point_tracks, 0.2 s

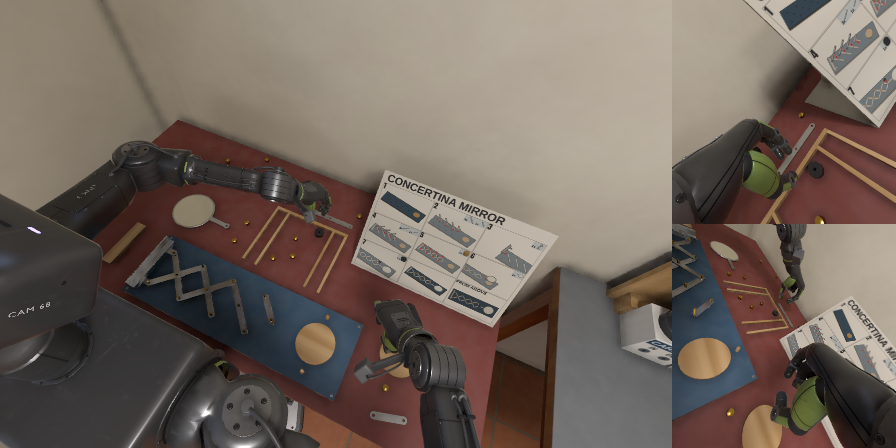R 98 230 669, -6 54 84, -20 -83 52, 10, tips 18 29 106, 18 65 108, 6 43 74, -10 40 66, -21 39 60. L -56 -29 910, -3 53 85, -75 55 -37, 24, tips 15 -27 124, 24 -66 125, 6 -66 125, -10 -40 66, -22 -39 59. Base. Camera 838, 6 -54 -84
0: (393.1, 313.5, 0.568)
1: (382.7, 337.2, 0.661)
2: (378.9, 322.9, 0.677)
3: (0.018, 0.029, 0.106)
4: (0.018, 0.065, 0.108)
5: (0.006, 0.043, 0.074)
6: (-0.010, 0.040, 0.066)
7: (-0.021, 0.039, 0.060)
10: (314.9, 187.1, 0.808)
11: (309.9, 216.9, 0.902)
12: (321.5, 208.9, 0.918)
13: (0.015, -0.027, 0.124)
14: (0.024, -0.066, 0.125)
15: (0.006, -0.066, 0.125)
16: (-0.010, -0.040, 0.066)
17: (-0.022, -0.039, 0.059)
base: (0.000, 0.000, 0.000)

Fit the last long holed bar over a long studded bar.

0: (393.1, 313.5, 0.569)
1: (382.7, 337.2, 0.661)
2: (378.8, 322.9, 0.677)
3: (0.017, 0.029, 0.106)
10: (325.1, 182.9, 0.823)
11: (320.1, 213.3, 0.916)
12: (329.7, 203.9, 0.935)
13: (0.015, -0.028, 0.124)
14: (0.023, -0.065, 0.125)
15: (0.006, -0.067, 0.125)
17: (-0.021, -0.039, 0.059)
